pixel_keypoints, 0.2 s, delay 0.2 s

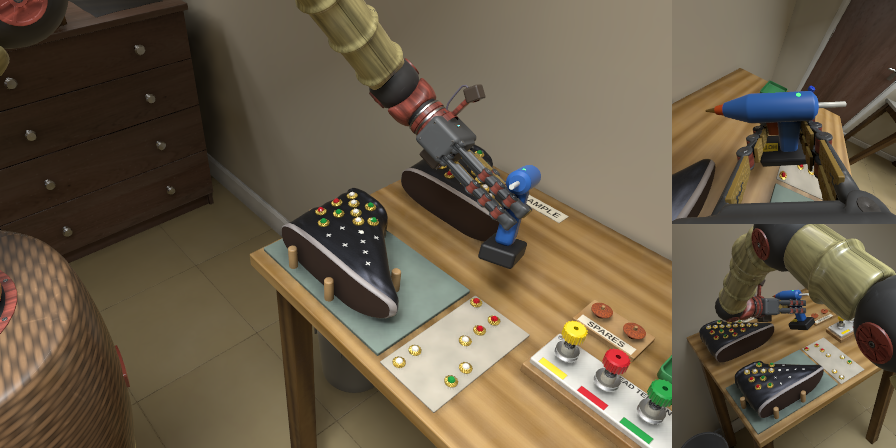R 270 -25 868, 63 74 -23, -51 18 -84, 46. Camera 694, 0 -78 -63

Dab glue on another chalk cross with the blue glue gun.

R657439542719502545704530566
